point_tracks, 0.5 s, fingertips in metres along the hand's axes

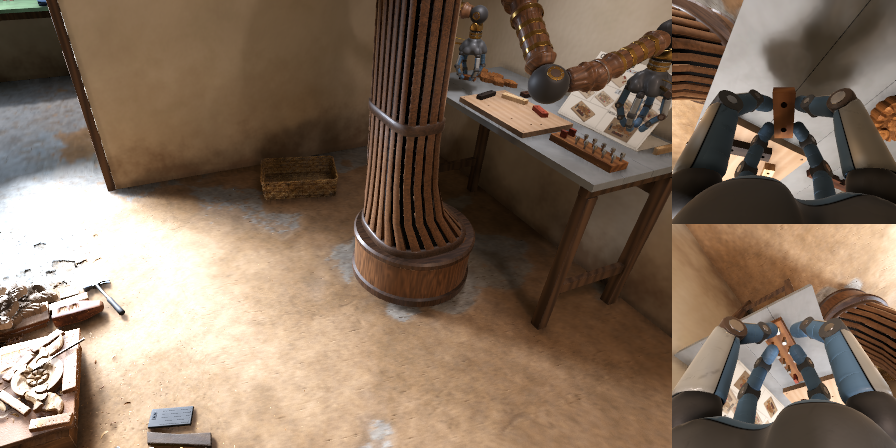R 980 -328 1510, -1 81 58, -65 -45 61, 32, tips 0 -26 179, 26 0 179, 0 26 179, -26 0 179. L 663 -744 2299, -1 81 59, -21 -58 79, 44, tips 0 32 178, 32 -1 178, 2 -31 178, -30 1 178. Base. Camera 808, 1 -81 -58
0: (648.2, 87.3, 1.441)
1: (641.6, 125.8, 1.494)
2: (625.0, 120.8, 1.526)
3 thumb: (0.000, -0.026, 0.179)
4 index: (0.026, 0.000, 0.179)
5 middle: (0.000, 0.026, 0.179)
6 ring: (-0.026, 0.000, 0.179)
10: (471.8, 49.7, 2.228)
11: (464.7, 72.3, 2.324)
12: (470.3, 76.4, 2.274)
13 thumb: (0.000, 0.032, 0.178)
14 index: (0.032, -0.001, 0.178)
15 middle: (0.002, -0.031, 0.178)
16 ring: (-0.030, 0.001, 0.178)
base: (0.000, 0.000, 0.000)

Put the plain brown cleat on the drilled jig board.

0: (648.2, 87.4, 1.441)
1: (641.7, 126.0, 1.494)
2: (625.0, 120.9, 1.526)
10: (487.8, 57.6, 2.138)
11: (479.6, 81.5, 2.227)
12: (485.8, 84.8, 2.190)
13 thumb: (0.000, 0.030, 0.177)
14 index: (0.029, 0.002, 0.177)
15 middle: (-0.001, -0.027, 0.176)
16 ring: (-0.027, -0.002, 0.177)
